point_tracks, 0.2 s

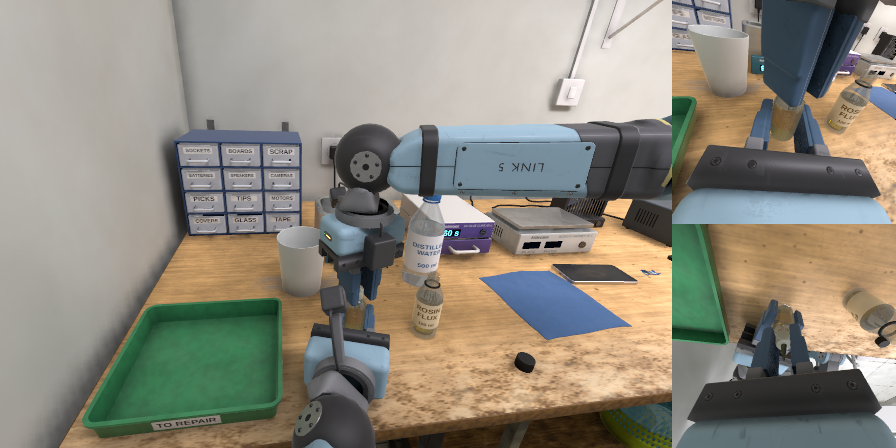R 29 86 431, -5 91 41, 88 -15 45, 17. L 26 133 454, 16 -39 90, 99 11 -13, 29. Camera 363, 5 -91 -41
0: (364.0, 202.9, 0.382)
1: (344.6, 290.2, 0.423)
2: (368.1, 283.4, 0.439)
10: (341.1, 390.7, 0.345)
11: (370.6, 319.7, 0.451)
12: (336.4, 314.6, 0.457)

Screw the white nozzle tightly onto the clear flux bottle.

0: (364.2, 202.9, 0.382)
1: (344.1, 286.4, 0.430)
2: (369.2, 287.0, 0.432)
10: (340.6, 391.0, 0.345)
11: (368.7, 319.7, 0.451)
12: (337.6, 315.0, 0.457)
